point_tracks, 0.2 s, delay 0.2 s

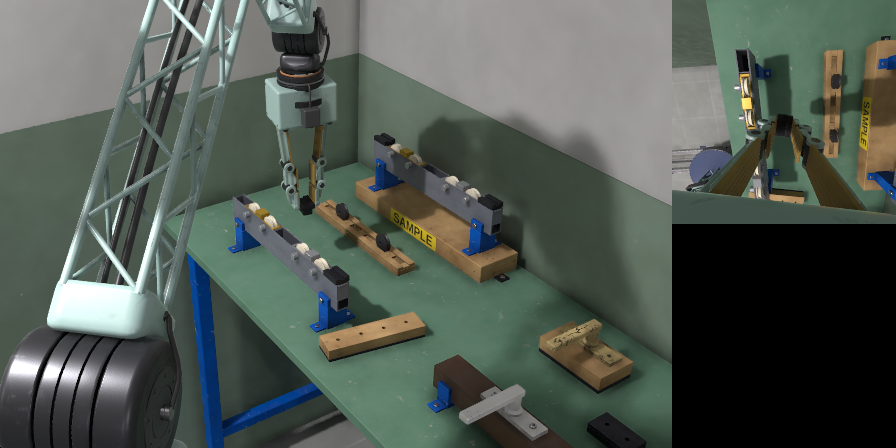R -64 -59 1768, 1 87 50, 93 -19 32, 28. Base. Camera 991, 0 -86 -50
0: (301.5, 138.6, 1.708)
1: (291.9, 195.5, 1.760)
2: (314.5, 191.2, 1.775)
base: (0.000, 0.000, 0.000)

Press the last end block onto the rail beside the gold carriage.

0: (257.7, 120.2, 1.737)
1: (256.0, 175.8, 1.793)
2: (264.9, 173.6, 1.801)
